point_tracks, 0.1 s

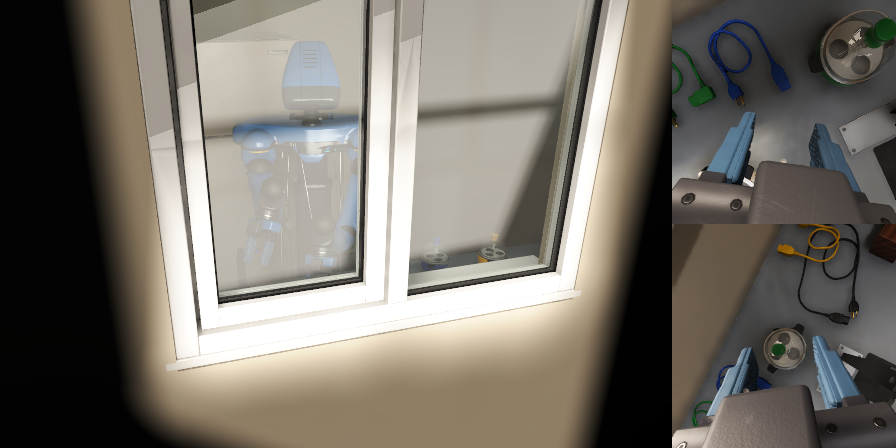R -239 109 1673, -22 97 -12, -82 -11 57, 56. L -57 224 1781, -9 100 2, -95 -9 31, 56. Base. Camera 1094, 0 -92 -39
0: (264.5, 220.5, 1.687)
1: (264.6, 261.2, 1.651)
2: (245.9, 257.4, 1.694)
10: (320.2, 255.7, 1.779)
11: (305.9, 291.6, 1.793)
12: (328.3, 294.6, 1.770)
base: (0.000, 0.000, 0.000)

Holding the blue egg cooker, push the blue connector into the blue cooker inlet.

0: (265.0, 220.4, 1.688)
1: (265.1, 261.0, 1.651)
2: (246.3, 257.2, 1.695)
10: (320.6, 255.6, 1.779)
11: (306.3, 291.5, 1.793)
12: (328.6, 294.5, 1.770)
